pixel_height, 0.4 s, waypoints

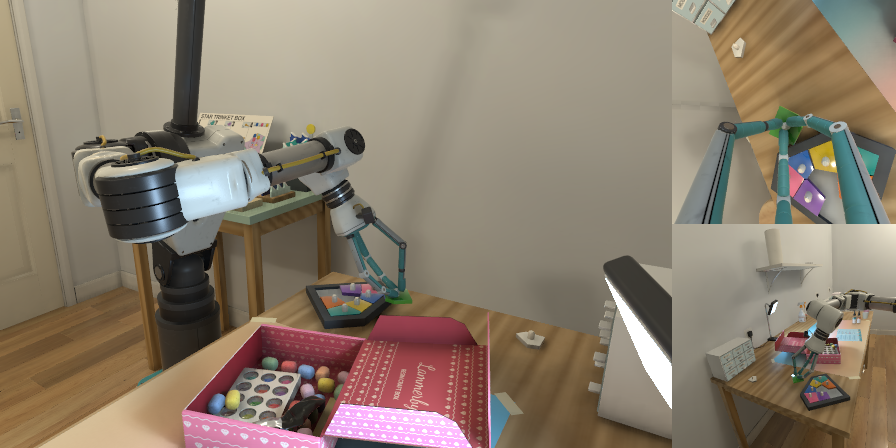R 115 397 875, 51 86 -7, -85 52 9, 8, tips 0 -9 199, 11 5 199, -9 4 200. Camera 462, 0 29 96, 100 1 0

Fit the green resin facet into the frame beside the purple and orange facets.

R354277065500384502492t500505498i492497497m508496497
